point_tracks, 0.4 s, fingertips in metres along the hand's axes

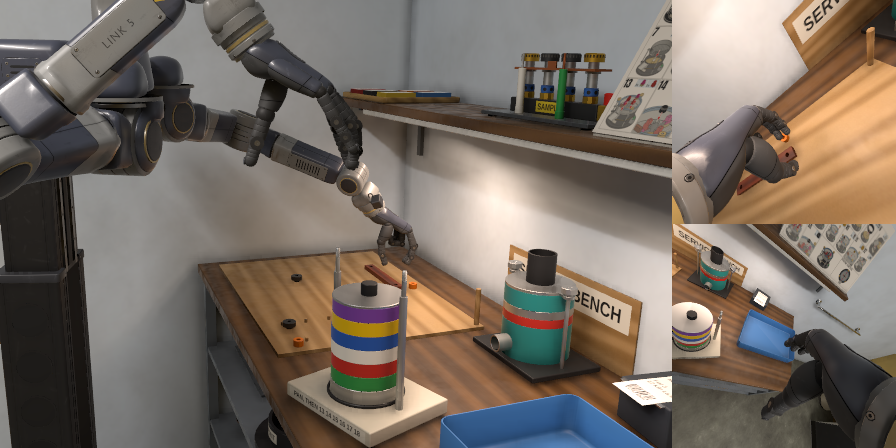R -42 -80 812, -2 97 24, 100 0 9, 96, tips 15 -12 123, 21 106 124, 4 106 125, -13 107 122, -28 104 102. L 150 89 1701, -2 97 23, -96 5 -28, 42, tips 15 -18 124, 24 -76 125, 6 -75 125, -10 -40 66, -22 -39 60. Base. Camera 589, 2 -97 -24
0: (300.3, 52.3, 0.783)
1: (250.9, 155.6, 0.806)
2: (348.0, 156.1, 0.817)
3 thumb: (0.015, -0.012, 0.123)
4 index: (0.021, 0.106, 0.124)
5 middle: (0.004, 0.106, 0.125)
6 ring: (-0.013, 0.107, 0.122)
7 little: (-0.028, 0.104, 0.102)
10: (396.7, 211.7, 1.674)
11: (383.0, 259.3, 1.693)
12: (406.3, 257.8, 1.710)
13 thumb: (0.015, -0.018, 0.124)
14 index: (0.024, -0.076, 0.125)
15 middle: (0.006, -0.075, 0.125)
16 ring: (-0.010, -0.040, 0.066)
17 little: (-0.022, -0.039, 0.060)
base: (0.000, 0.000, 0.000)

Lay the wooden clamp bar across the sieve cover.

0: (300.0, 51.9, 0.783)
1: (250.8, 155.3, 0.807)
2: (347.9, 155.6, 0.817)
10: (388.0, 217.0, 1.768)
11: (375.4, 262.1, 1.786)
12: (397.1, 260.3, 1.806)
14 index: (0.024, -0.075, 0.125)
17 little: (-0.021, -0.039, 0.060)
